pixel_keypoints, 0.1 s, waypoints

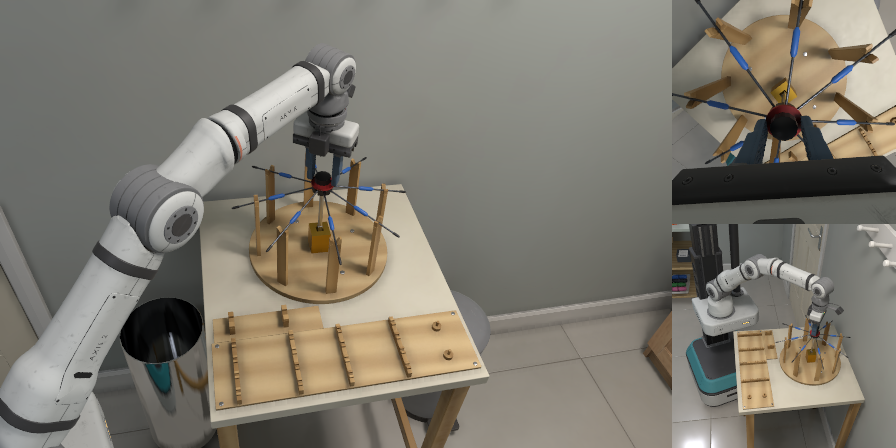R -25 -95 1085, -6 72 69, 94 27 -20, 39. Camera 880, 6 -72 -69

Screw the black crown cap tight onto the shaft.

R490347500471425493502426508
